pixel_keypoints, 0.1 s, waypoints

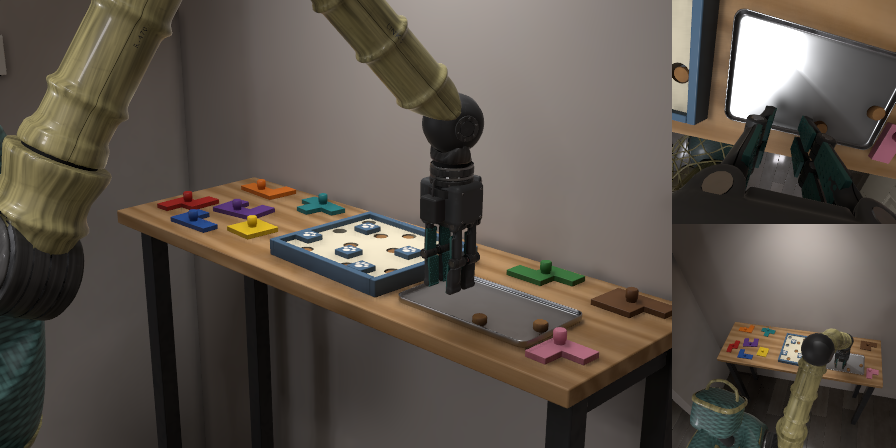R 169 76 1477, 1 95 32, 64 23 -73, 32. Base. Camera 597, -1 -95 -31

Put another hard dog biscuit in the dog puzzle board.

R643473472628583473655598472 B500500500
